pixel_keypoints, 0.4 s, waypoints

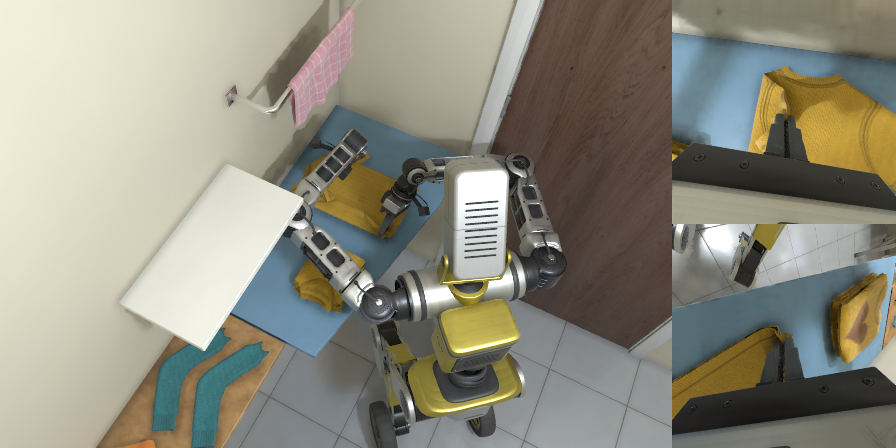R 139 16 1753, -37 77 53, -49 32 -81, 4. L -42 -126 1803, -44 46 77, 46 -62 63, 3. Base. Camera 1554, 0 -50 -86

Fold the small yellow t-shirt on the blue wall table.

R566457506549505504544508499 L507399514489431509486434512 B500500500
